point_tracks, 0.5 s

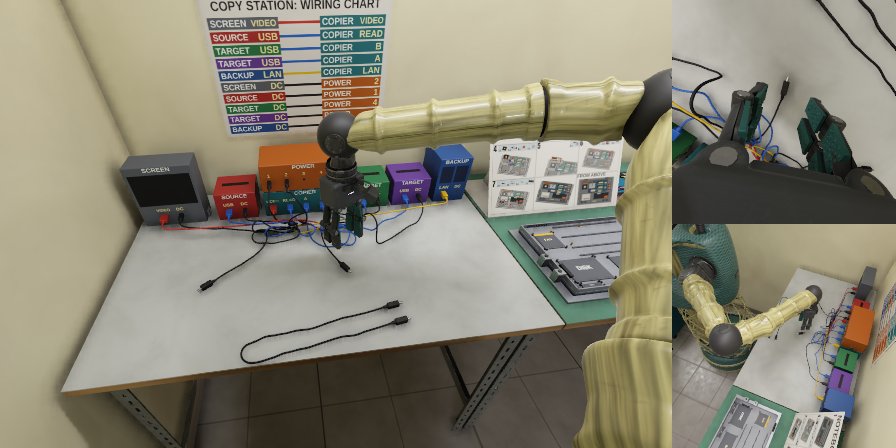R 17 19 750, 4 80 60, -79 40 -47, 52. Base. Head -18 40. Camera 1412, 0 -77 -64
0: (340.9, 185.8, 0.678)
1: (354.4, 224.9, 0.767)
2: (330.1, 237.7, 0.733)
base: (0.000, 0.000, 0.000)
head: (-0.320, 0.699)

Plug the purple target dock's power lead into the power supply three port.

0: (339.2, 198.7, 0.703)
1: (348.5, 237.2, 0.787)
2: (333.2, 245.6, 0.764)
